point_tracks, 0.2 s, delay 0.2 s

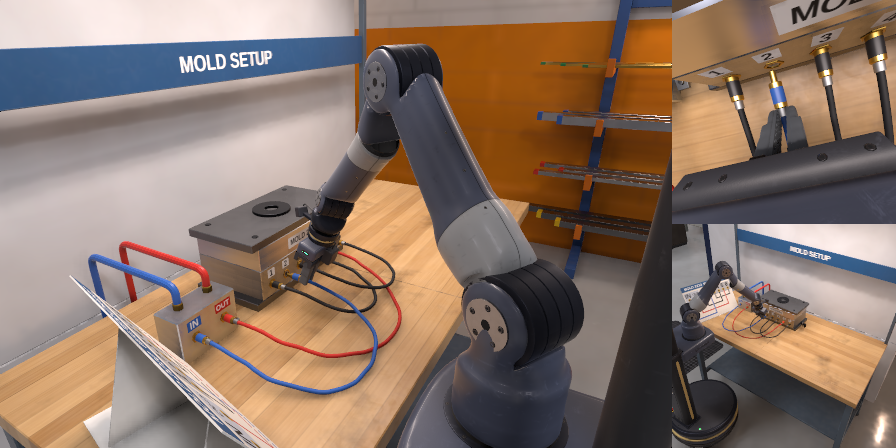R -69 127 1066, -30 79 53, 51 -34 79, 10. Base. Camera 588, -3 -92 -39
0: (320.2, 237.4, 1.002)
1: (302.2, 279.2, 1.055)
2: (309.2, 273.9, 1.078)
base: (0.000, 0.000, 0.000)

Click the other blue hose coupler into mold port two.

0: (318.4, 236.3, 1.009)
1: (301.8, 277.0, 1.066)
2: (306.6, 273.4, 1.081)
